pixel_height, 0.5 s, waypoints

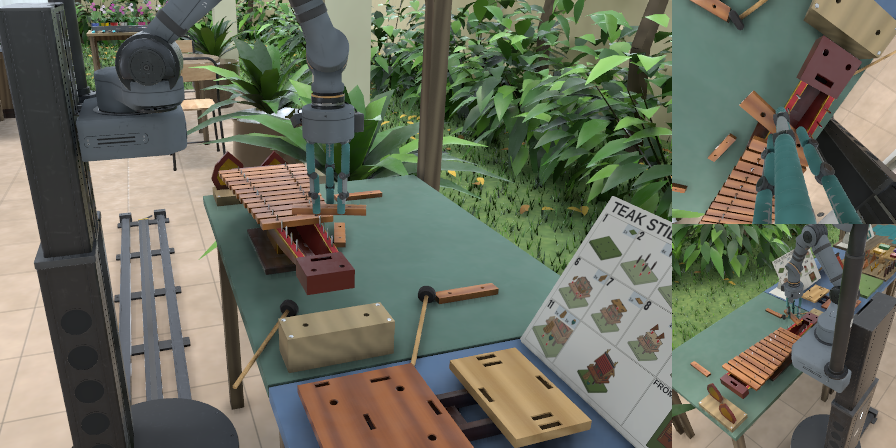R -14 425 1149, 1 100 0, -5 0 -100, 41. Base. Camera 614, 0 38 93, 100 0 0

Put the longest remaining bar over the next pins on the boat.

R302200186500462501489 B500500500
